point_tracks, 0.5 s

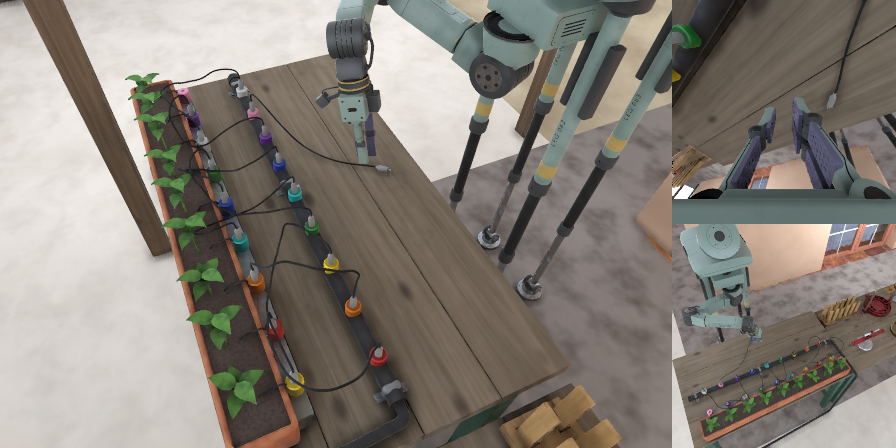R 63 -158 1054, 17 78 60, 25 -62 74, 21. Base. Camera 841, 0 -63 -78
0: (355.8, 99.9, 0.982)
1: (361.6, 155.9, 1.039)
2: (365.4, 146.3, 1.069)
base: (0.000, 0.000, 0.000)

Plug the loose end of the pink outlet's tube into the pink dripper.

0: (380.7, 110.2, 0.960)
1: (377.2, 162.1, 1.037)
2: (383.8, 150.5, 1.061)
